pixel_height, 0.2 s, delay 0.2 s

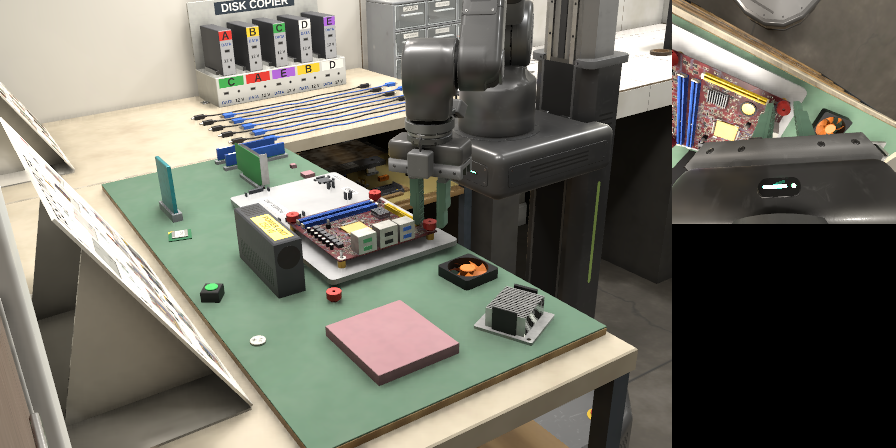R 116 421 952, 0 100 0, 87 0 -49, 27. Base. Camera 483, -2 41 91, 100 6 0

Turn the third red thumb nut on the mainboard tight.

R429216062500512500473 B500500500
